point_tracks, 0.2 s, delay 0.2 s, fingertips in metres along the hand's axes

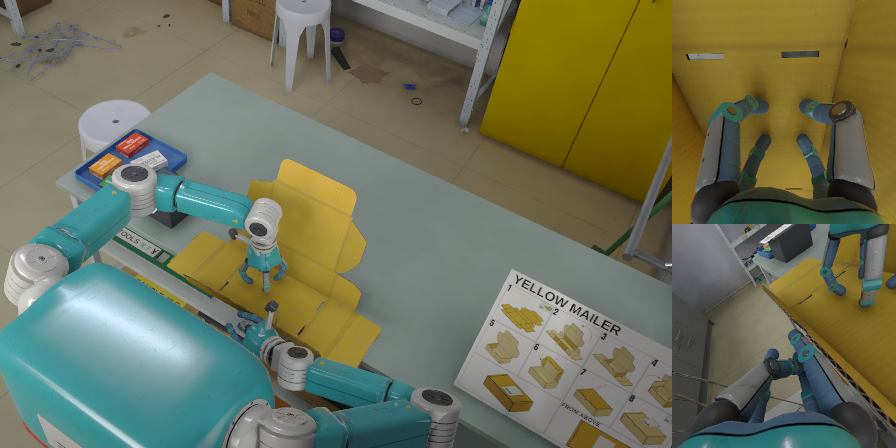R -219 220 1444, -65 -33 69, 39 64 67, 0, tips 0 21 110, 16 0 130, 0 25 131, -18 0 131. L -177 132 1571, -9 68 73, -22 -73 65, 49, tips 0 31 123, 31 0 123, 0 -31 123, -31 0 123. Base. Camera 2072, 9 -67 -73
0: (267.8, 345.7, 1.362)
1: (234.9, 318.7, 1.438)
2: (239.2, 323.5, 1.451)
3 thumb: (0.000, 0.021, 0.110)
4 index: (0.016, 0.000, 0.130)
5 middle: (0.000, 0.025, 0.131)
6 ring: (-0.018, 0.000, 0.131)
10: (262.5, 245.2, 1.483)
11: (260.3, 266.3, 1.594)
12: (264.6, 288.4, 1.549)
13 thumb: (0.000, 0.031, 0.123)
14 index: (0.031, 0.000, 0.123)
15 middle: (0.000, -0.031, 0.123)
16 ring: (-0.031, 0.000, 0.123)
base: (0.000, 0.000, 0.000)

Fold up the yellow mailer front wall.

0: (279.3, 308.4, 1.380)
1: (246.5, 293.4, 1.466)
2: (251.7, 298.6, 1.477)
3 thumb: (0.000, 0.022, 0.109)
4 index: (0.018, 0.000, 0.130)
5 middle: (0.000, 0.021, 0.130)
6 ring: (-0.018, 0.000, 0.130)
10: (261.6, 249.4, 1.496)
11: (259.6, 269.2, 1.608)
12: (263.9, 292.6, 1.561)
14 index: (0.028, 0.000, 0.125)
15 middle: (0.000, -0.034, 0.124)
16 ring: (-0.033, 0.000, 0.124)
